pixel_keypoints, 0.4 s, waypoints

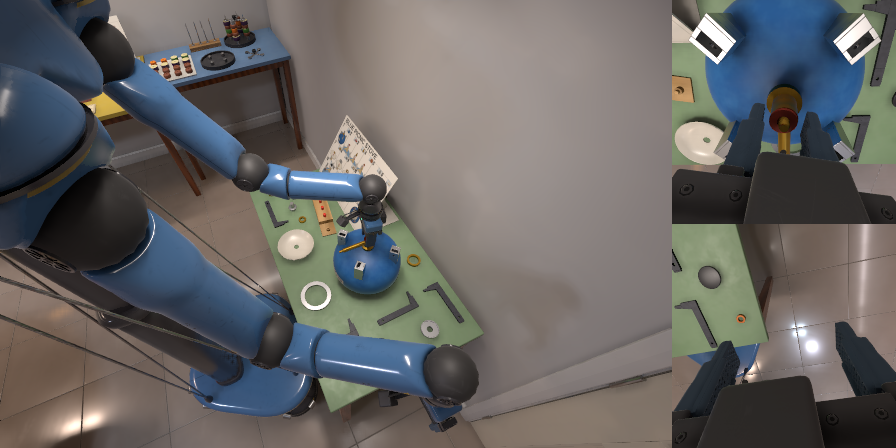R 175 349 627, 4 59 80, 40 73 -56, 94. L 103 42 982, 4 59 80, 21 78 -59, 37. Base. Camera 1046, -4 -59 -80

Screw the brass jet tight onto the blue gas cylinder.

R597740500 L532474483 B500500500
